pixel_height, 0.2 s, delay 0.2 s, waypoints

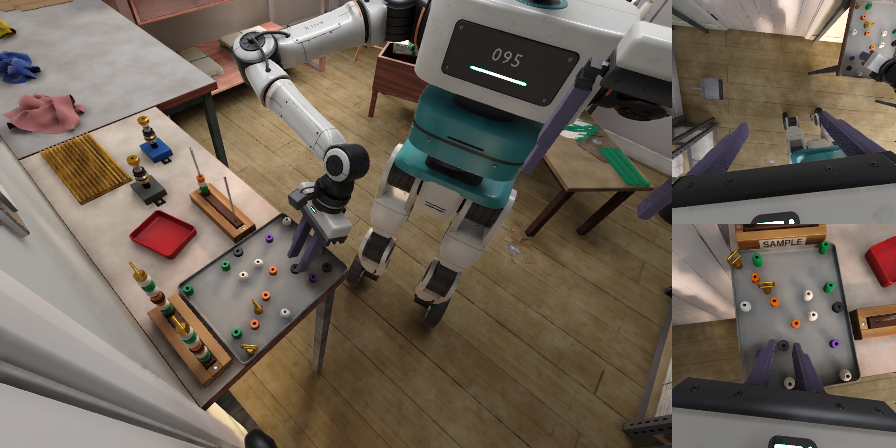R -34 623 378, -32 93 -19, -51 0 86, 31. L 338 274 294, 0 100 0, -87 0 49, 128. Base. Camera 667, 6 79 61, 100 -8 0

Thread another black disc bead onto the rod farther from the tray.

R294265022500499501500 L587183393
